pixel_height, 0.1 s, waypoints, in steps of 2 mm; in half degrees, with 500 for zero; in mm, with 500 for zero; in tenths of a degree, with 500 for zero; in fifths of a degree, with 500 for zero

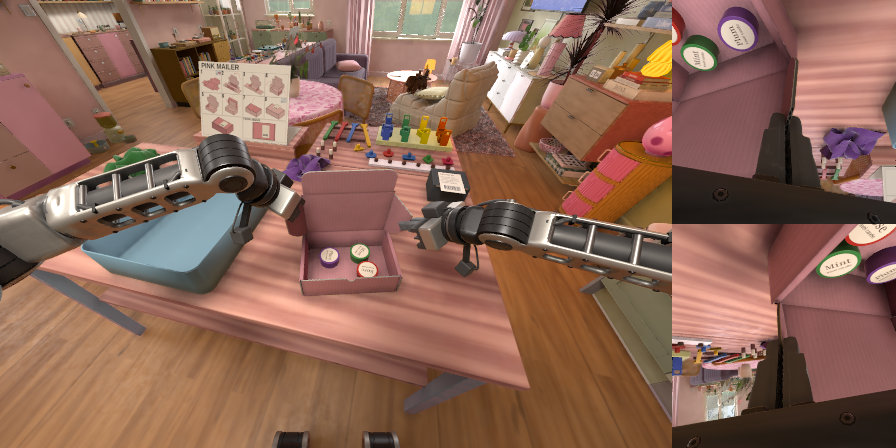R 165 374 372, -43 63 64, -79 8 -61, 2. L -95 331 370, 24 84 49, -84 -8 54, 2. Base. Head 0 45. Camera 1317, 0 71 71, 100 0 0

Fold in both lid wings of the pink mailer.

R398230465506536506498 L296217489508464494498 B500500500 E505500
